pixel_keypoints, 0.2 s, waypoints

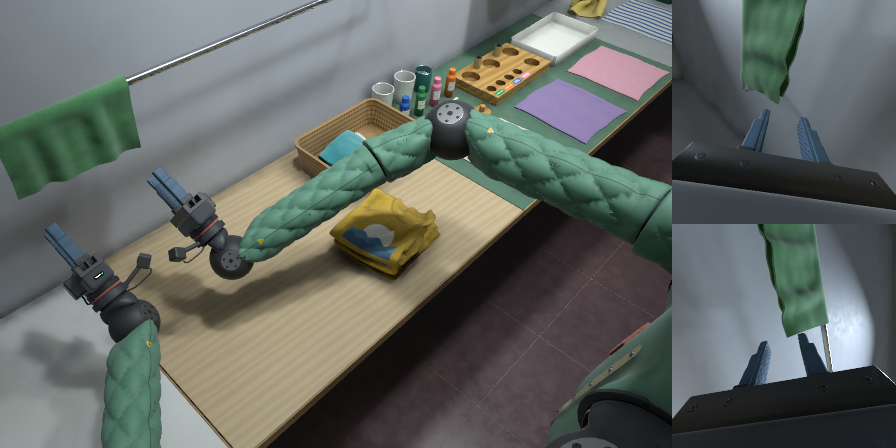R -341 -87 1100, -66 -74 -15, 46 -24 -86, 40. L -489 18 997, -63 -77 -12, -45 24 86, 39. Base. Camera 1027, 2 -70 -71

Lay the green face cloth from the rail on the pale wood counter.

R363496499 L264587499 B500500500
